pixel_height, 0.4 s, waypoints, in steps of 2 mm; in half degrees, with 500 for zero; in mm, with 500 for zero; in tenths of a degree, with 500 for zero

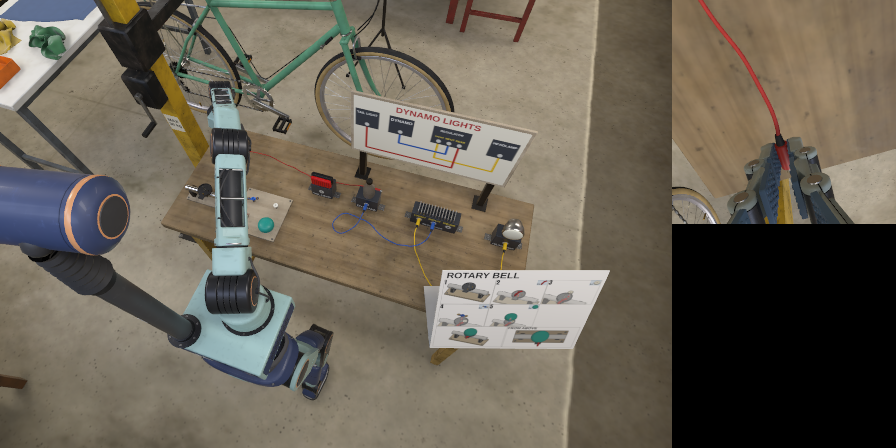R -476 1142 988, -26 96 12, -38 1 -92, 10. Base. Camera 2066, -4 88 47, 100 4 0

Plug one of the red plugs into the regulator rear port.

R235145486498528499490 B500500500
